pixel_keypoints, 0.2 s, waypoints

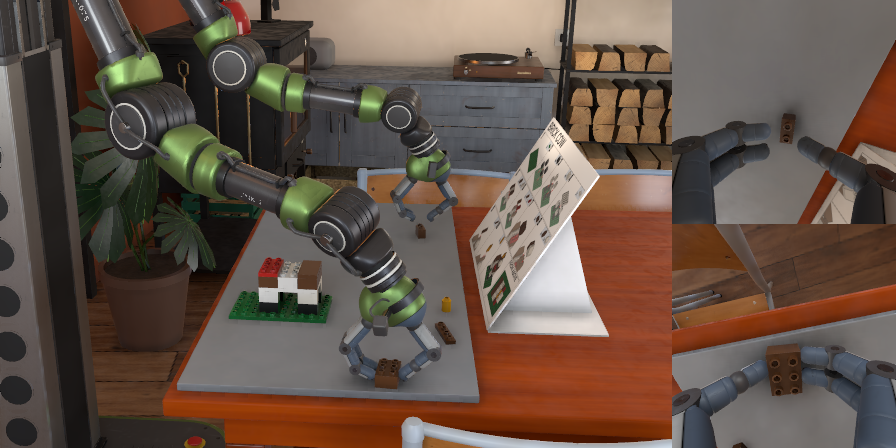R 72 214 1190, -4 94 33, -98 -9 16, 29, tips 0 -23 130, 12 23 131, -12 23 131. L 173 -8 1753, -12 94 31, 99 8 13, 25, tips 0 22 130, 12 -21 131, -12 -21 131. Base. Camera 610, 0 -95 -33

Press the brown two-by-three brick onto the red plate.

R555604501562723501538719499t500503499i500496500m500496500 L591409500594494500571491500t500500500i500500500m500500500 B500500500
